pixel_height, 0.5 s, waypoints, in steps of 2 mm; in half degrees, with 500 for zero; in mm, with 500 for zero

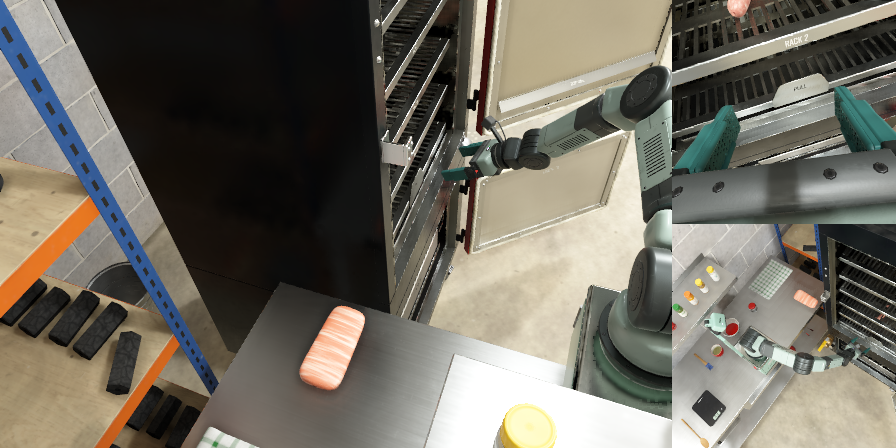R 207 952 1087, -71 51 48, 55 -1 83, 94. Camera 1943, -8 72 69, 99 11 0

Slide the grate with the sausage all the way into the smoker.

done
